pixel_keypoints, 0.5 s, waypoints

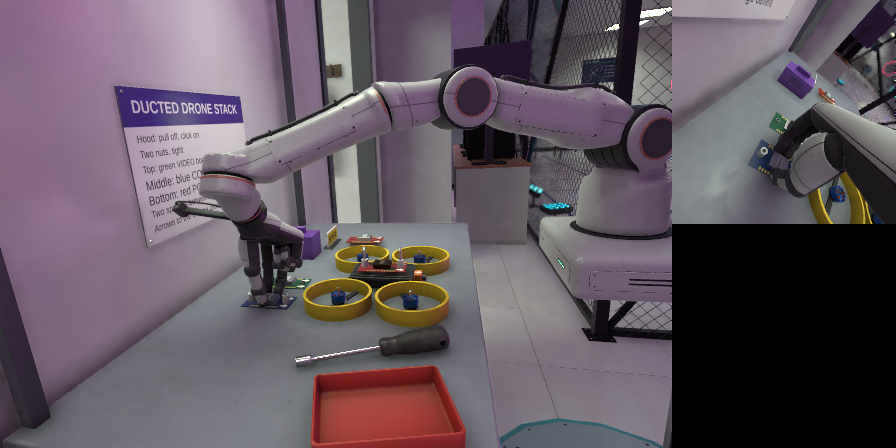R -143 142 832, 6 97 24, 28 -25 93, 26, tips 21 39 177, 34 87 178, 9 87 178, -15 61 79, -31 59 72. Base. Camera 1215, -8 -97 -25

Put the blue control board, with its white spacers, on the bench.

R426518500426606496438591503t500497500i500503500m500503500r500500499l501500501 B500500500
